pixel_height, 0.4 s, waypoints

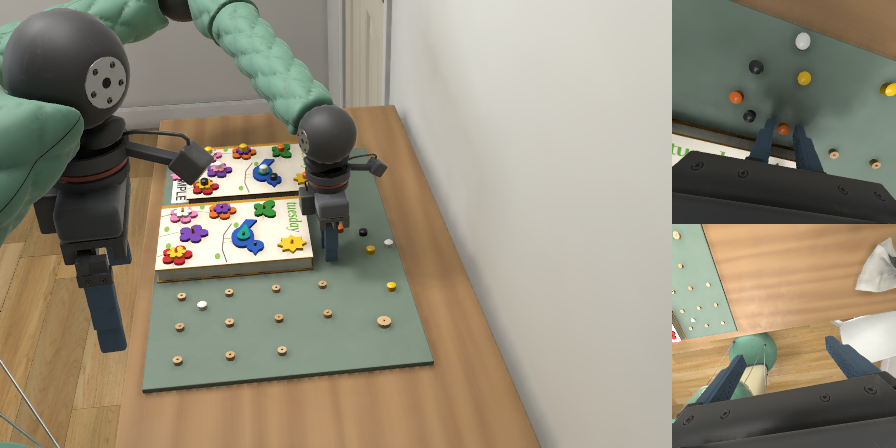R -200 433 536, 0 100 0, 18 0 -98, 110. L -21 751 1040, 0 100 0, 18 0 -98, 27. Camera 775, -1 56 83, 100 1 0

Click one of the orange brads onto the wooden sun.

R114290343500500500500 L328246024500500500473
